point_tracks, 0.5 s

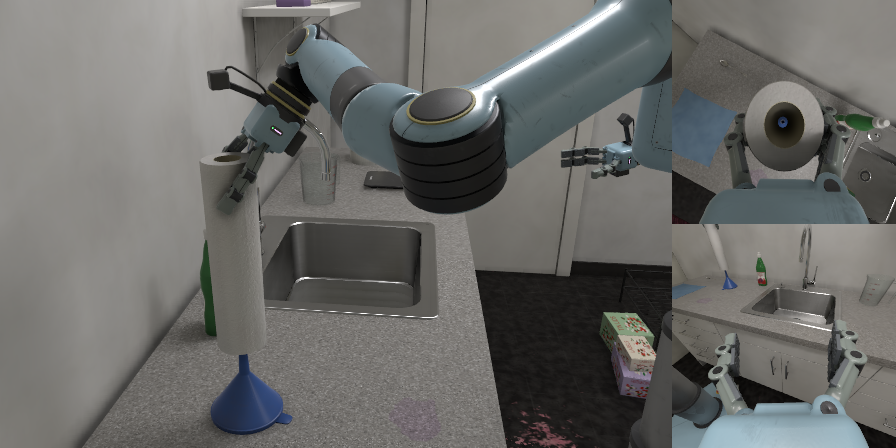R 585 -139 1443, -96 23 -15, -23 -39 89, 104. L -157 -35 808, -58 81 12, -31 -35 88, 64. Camera 1537, -1 -93 -37
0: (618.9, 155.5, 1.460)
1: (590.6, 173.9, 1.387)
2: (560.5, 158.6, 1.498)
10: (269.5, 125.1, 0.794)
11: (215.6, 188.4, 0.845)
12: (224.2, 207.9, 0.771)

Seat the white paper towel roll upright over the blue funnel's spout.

0: (618.8, 155.5, 1.460)
1: (590.6, 173.9, 1.387)
2: (560.5, 158.6, 1.498)
10: (271.1, 168.6, 0.816)
11: (218.7, 228.2, 0.866)
12: (226.9, 249.8, 0.795)
